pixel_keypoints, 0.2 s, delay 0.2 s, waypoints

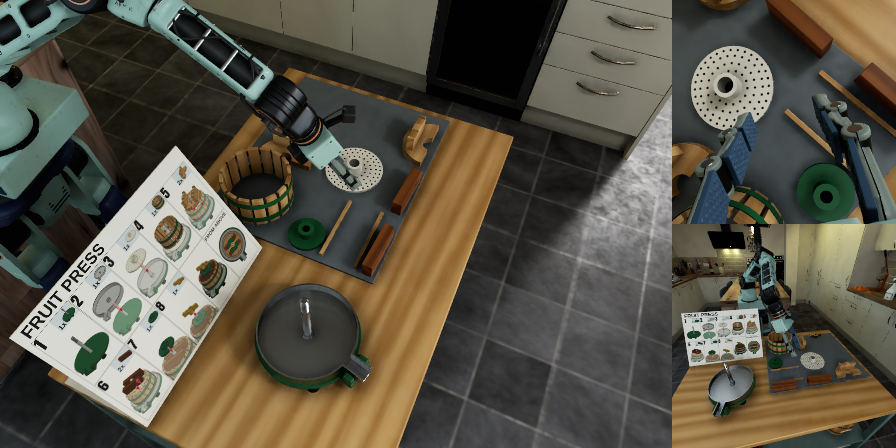R 17 -112 1100, 38 31 87, 51 71 -48, 60. Base. Camera 1867, 0 -57 -82

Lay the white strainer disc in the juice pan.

R490387514501406513521444513
